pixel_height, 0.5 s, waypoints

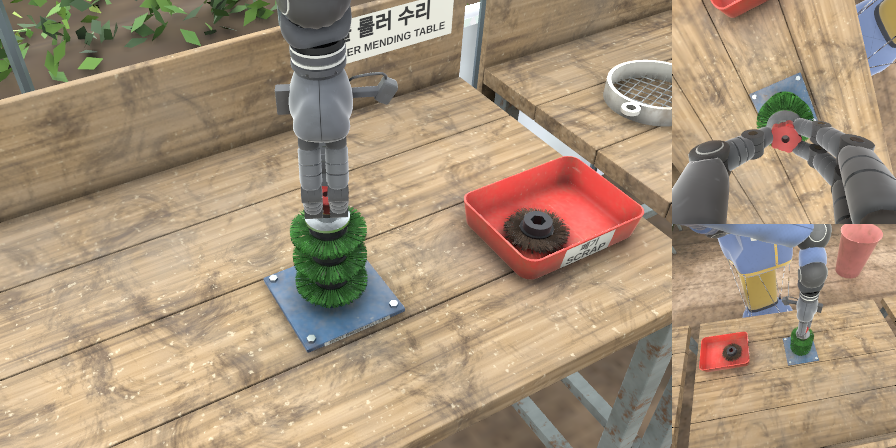R -33 558 681, 0 100 0, 2 0 -100, 22, tips 0 -23 176, 15 21 177, -15 21 177. Base. Camera 746, -3 67 74, 100 4 0

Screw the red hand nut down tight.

R327192189500609500485t500514495i500491497m500491497 B500500500
